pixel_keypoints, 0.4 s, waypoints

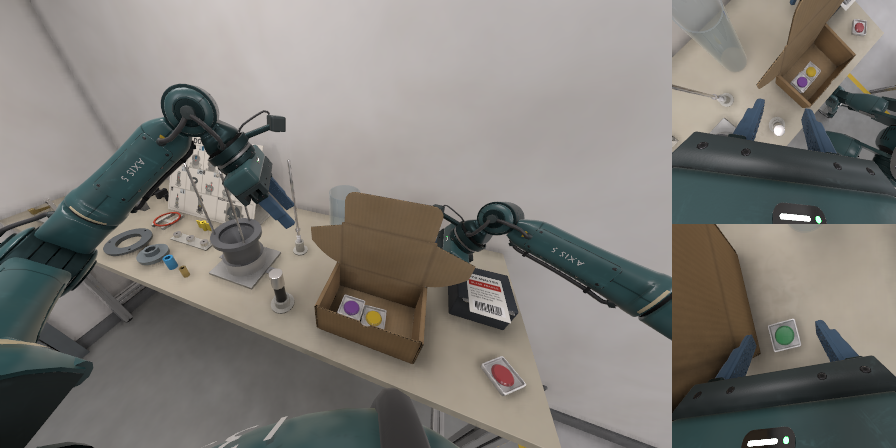R 213 107 566, -47 56 68, 40 -55 74, 84. L -95 -24 432, 49 64 59, 17 60 -79, 53. Base. Head 13 37. Camera 512, 0 -80 -60

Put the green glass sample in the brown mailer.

R620529515579588512583546512 L404406500450496505450467495 B500500500 E499500
